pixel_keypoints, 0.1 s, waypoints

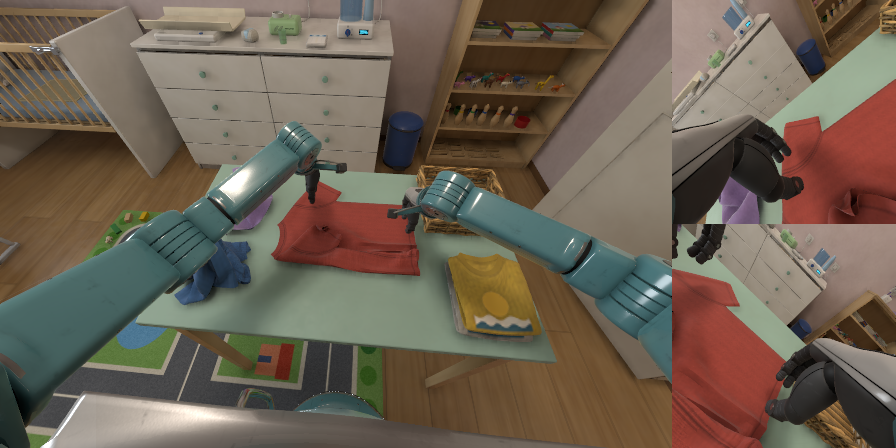R 184 -5 656, 0 63 78, 9 -77 63, 30, tips 15 24 125, 21 69 125, 4 69 125. L -65 -84 704, -2 72 70, 5 70 -72, 34, tips 15 -22 124, 21 -71 125, 4 -71 125. Base. Camera 1375, 0 -61 -79

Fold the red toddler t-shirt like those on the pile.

R582444500571507500570482505t500501500i500500501m500500500 L473394499475461504476446495t500501500i500499500m501500500 B500500500
